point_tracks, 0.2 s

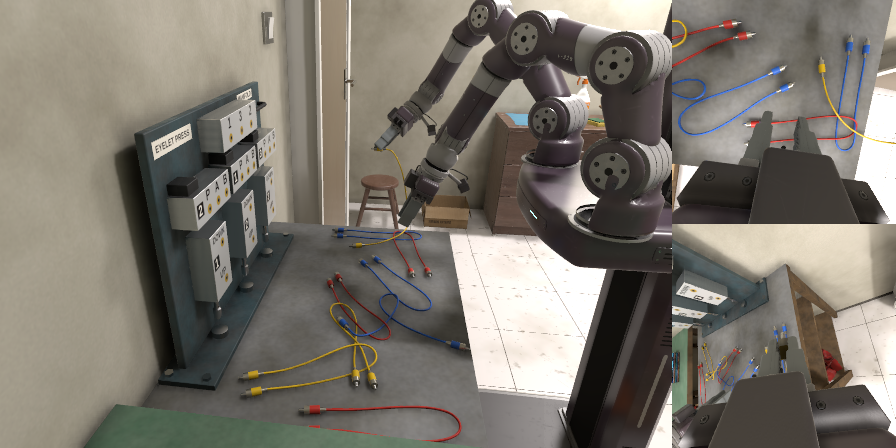R 134 -238 1376, -69 73 2, 13 10 99, 12. L 171 -17 1123, -41 79 46, 14 -44 89, 30. Base. Camera 592, 0 -91 -42
0: (406.7, 115.4, 1.374)
1: (379.2, 142.9, 1.360)
2: (379.6, 145.8, 1.391)
10: (428.5, 175.6, 1.069)
11: (404.2, 212.0, 1.146)
12: (404.1, 220.7, 1.101)
base: (0.000, 0.000, 0.000)

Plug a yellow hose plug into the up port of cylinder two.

0: (406.2, 115.4, 1.374)
1: (378.8, 143.4, 1.366)
2: (379.0, 145.2, 1.386)
10: (432.8, 169.9, 1.114)
11: (407.2, 205.0, 1.188)
12: (407.2, 212.5, 1.143)
